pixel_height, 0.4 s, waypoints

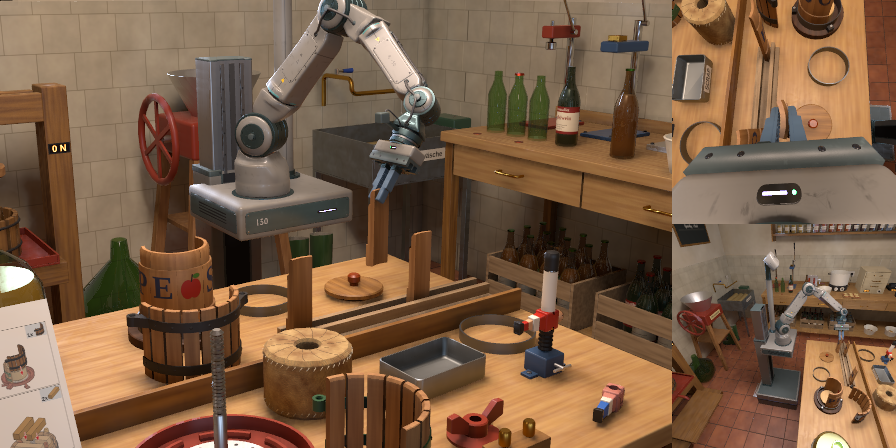R 92 434 1748, -44 81 -39, -67 0 74, 12. Base. Camera 681, 0 27 96, 100 0 0

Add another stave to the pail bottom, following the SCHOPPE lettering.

R317190263500491500488
